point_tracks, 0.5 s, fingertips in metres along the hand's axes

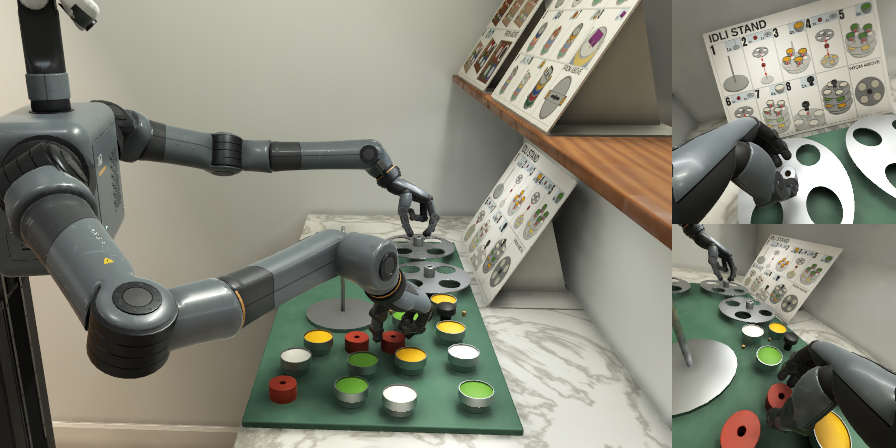R 98 184 1106, -17 81 57, 87 -15 47, 41, tips 17 18 124, 26 75 125, 6 75 125, -13 40 67. L 200 16 1553, 6 100 -7, -99 5 -15, 26, tips 17 -26 123, 25 -68 124, 6 -68 124, -13 -40 67. Base. Camera 561, 0 -95 -31
0: (408.2, 276.7, 1.038)
1: (377.2, 333.5, 1.092)
2: (406.4, 325.5, 1.120)
3 thumb: (0.017, 0.018, 0.124)
4 index: (0.026, 0.075, 0.125)
5 middle: (0.006, 0.075, 0.125)
6 ring: (-0.013, 0.040, 0.067)
10: (414.2, 180.5, 1.562)
11: (408.3, 230.1, 1.549)
12: (426.6, 229.2, 1.556)
13 thumb: (0.017, -0.026, 0.123)
14 index: (0.025, -0.068, 0.124)
15 middle: (0.006, -0.068, 0.124)
16 ring: (-0.013, -0.040, 0.067)
base: (0.000, 0.000, 0.000)

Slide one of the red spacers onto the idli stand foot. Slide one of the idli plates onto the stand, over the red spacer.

0: (408.1, 285.0, 1.042)
1: (382.6, 339.7, 1.101)
2: (401.3, 334.4, 1.119)
3 thumb: (0.018, 0.031, 0.121)
4 index: (0.025, 0.066, 0.124)
5 middle: (0.006, 0.067, 0.123)
6 ring: (-0.013, 0.040, 0.065)
10: (414.2, 185.1, 1.565)
11: (409.9, 234.5, 1.553)
12: (424.9, 233.8, 1.559)
13 thumb: (0.017, -0.027, 0.123)
14 index: (0.025, -0.061, 0.124)
15 middle: (0.006, -0.060, 0.124)
